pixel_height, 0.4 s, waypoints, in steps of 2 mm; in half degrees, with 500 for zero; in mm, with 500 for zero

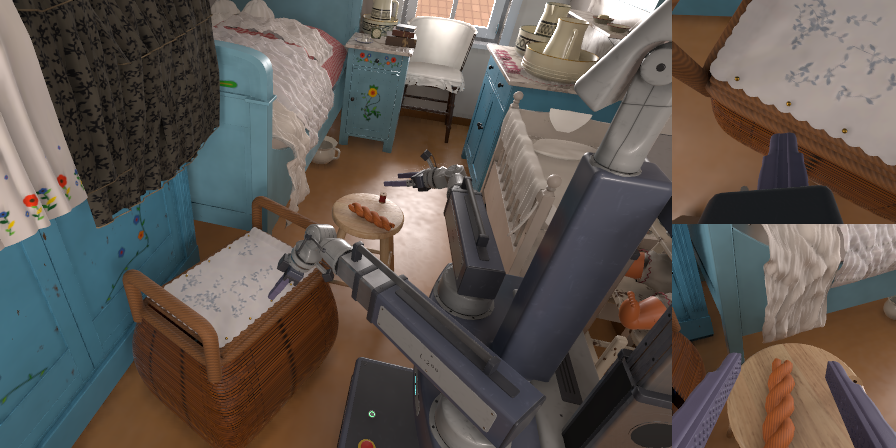R 274 735 1292, -67 45 59, 66 0 75, 74. L -92 837 806, -47 88 3, 6 0 100, 0. Camera 1404, 5 59 81, 100 -9 0

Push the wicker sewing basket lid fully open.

R390196299499500499500 L272311249500500498501
